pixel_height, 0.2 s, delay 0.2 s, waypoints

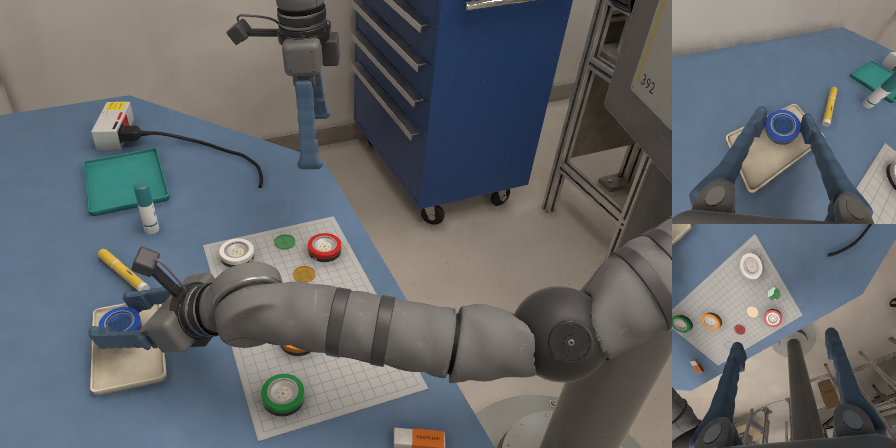R -32 493 794, 7 100 -1, 7 0 100, 124. L -293 642 567, -79 49 35, 41 0 91, 53. Camera 692, 0 64 77, 100 0 0

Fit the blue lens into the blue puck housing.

R313134199500499499500 L125330032500500500490
